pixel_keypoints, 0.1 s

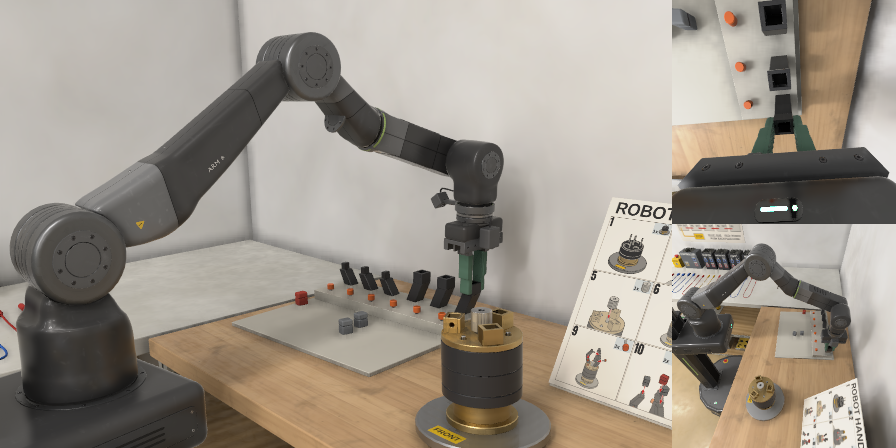R 247 110 1359, 1 97 23, 74 -16 65, 25. Base. Camera 466, -4 -98 -19

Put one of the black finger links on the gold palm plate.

R636491499630588506638585493 B500500500
